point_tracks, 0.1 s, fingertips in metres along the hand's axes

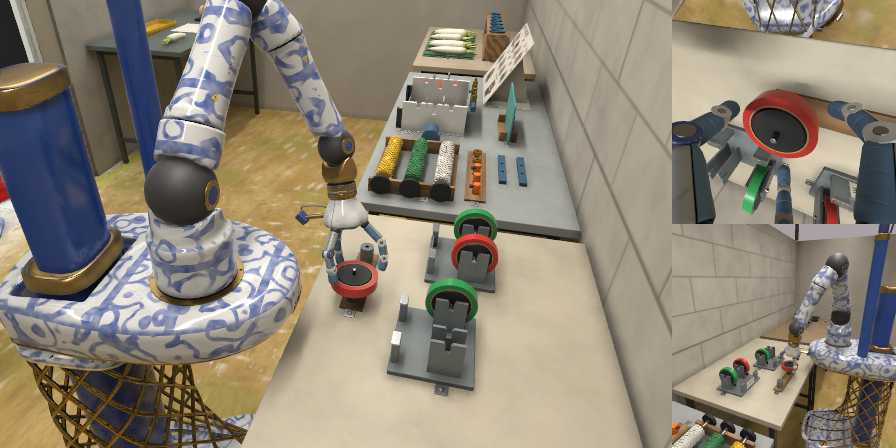R 33 89 1048, 13 96 24, 61 -26 75, 109, tips 0 -63 147, 54 31 146, -54 31 146. Base. Camera 1505, 1 -84 -54
0: (343.6, 210.0, 1.020)
1: (331.7, 276.4, 0.999)
2: (368.0, 256.0, 1.096)
3 thumb: (0.000, -0.063, 0.147)
4 index: (0.054, 0.031, 0.146)
5 middle: (-0.054, 0.031, 0.146)
base: (0.000, 0.000, 0.000)

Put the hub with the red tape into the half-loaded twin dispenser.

0: (336.1, 207.5, 1.057)
1: (332.4, 268.7, 1.016)
2: (363.5, 258.0, 1.099)
3 thumb: (0.000, -0.050, 0.147)
4 index: (0.044, 0.026, 0.146)
5 middle: (-0.045, 0.026, 0.146)
